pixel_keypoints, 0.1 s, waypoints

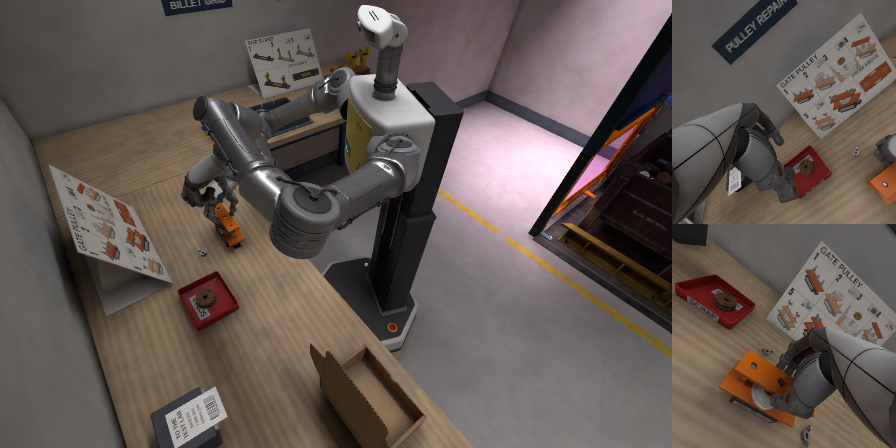R -376 -25 1168, -6 69 72, -81 39 -44, 32, tips 14 24 134, 26 72 135, 8 73 135, -12 46 60. L -325 -56 898, -5 70 72, 86 -34 39, 22, tips 15 -24 122, 17 -78 124, 7 -47 80, -11 -44 71. Base. Camera 938, 4 -70 -72

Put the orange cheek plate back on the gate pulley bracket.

R382451508393487504384494510t495534489i498485495m498485494r500500500 L364410500383461502364471498t500500500i500501500m500500500r500500500 B500500500
